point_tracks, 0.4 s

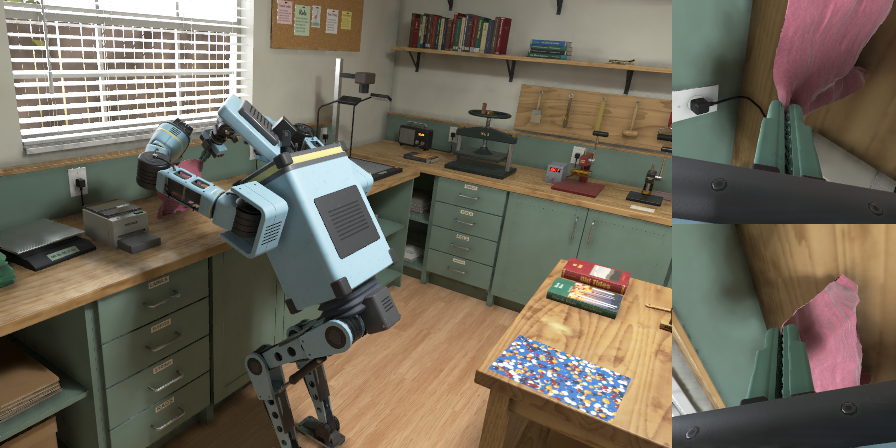R -549 -270 2152, -58 56 59, 59 79 -17, 2. L -676 -215 1976, -58 56 59, 59 79 -18, 2. Base. Camera 735, 7 -94 -34
0: (215.1, 138.6, 2.081)
1: (200.6, 155.6, 2.154)
2: (203.5, 159.7, 2.150)
10: (169.3, 145.9, 1.905)
11: (158.4, 168.7, 1.974)
12: (155.3, 164.1, 1.978)
base: (0.000, 0.000, 0.000)

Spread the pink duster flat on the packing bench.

0: (219.9, 146.1, 2.077)
1: (205.2, 163.0, 2.149)
2: (207.9, 166.8, 2.146)
10: (174.4, 154.1, 1.901)
11: (163.4, 176.9, 1.969)
12: (160.1, 172.0, 1.973)
